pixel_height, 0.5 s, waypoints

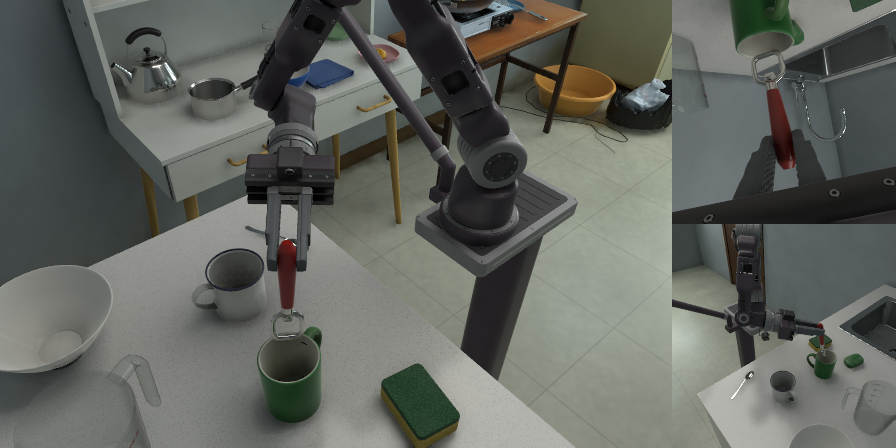R -62 446 459, 1 22 -97, 100 5 2, 22. Camera 669, -1 65 76, 100 1 0

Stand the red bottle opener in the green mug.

R284272210498503495479
